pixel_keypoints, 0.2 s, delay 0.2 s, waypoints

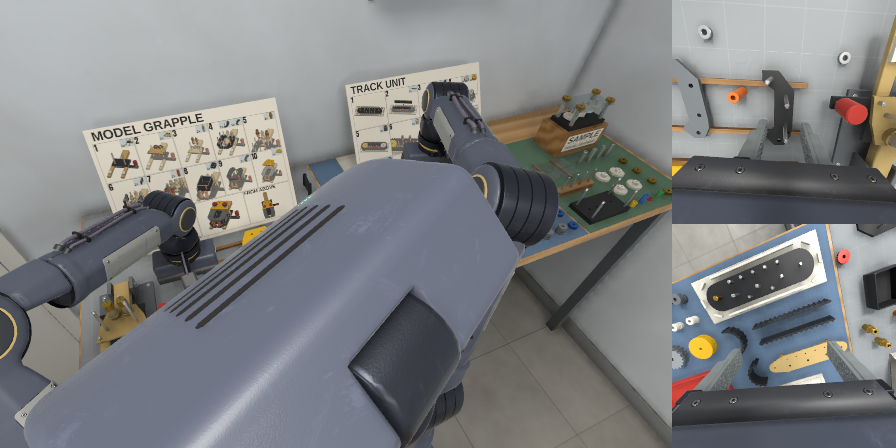R 194 -75 881, -4 68 73, -99 7 -12, 110. L -289 138 810, -4 69 72, -93 23 -28, 42. Base. Camera 749, 4 -68 -73

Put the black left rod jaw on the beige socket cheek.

R595384499611447500556452499 L348550502347609503377596504 B500500500
